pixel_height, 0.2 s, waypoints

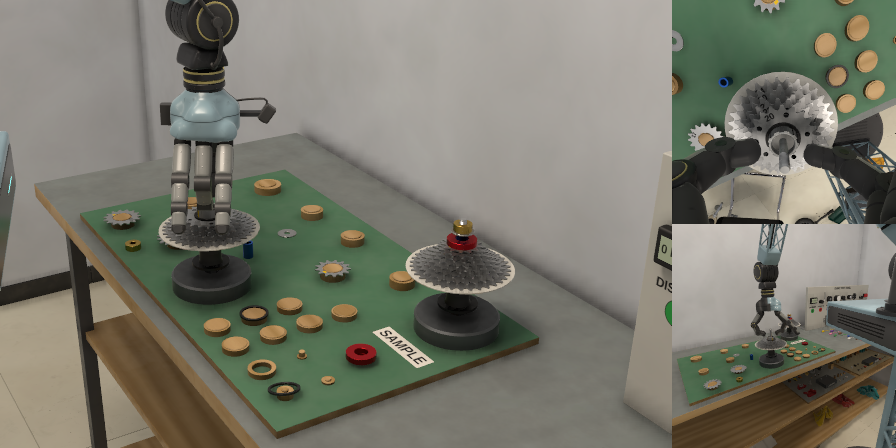R -188 582 1334, -1 100 -4, 3 -4 -100, 42, tips 0 -35 158, 30 121 160, 0 30 158, -30 121 159. Camera 740, 0 42 91, 100 -1 0

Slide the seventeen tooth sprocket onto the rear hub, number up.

R203173197500486500497t500499500i500503497m500502502r500503498
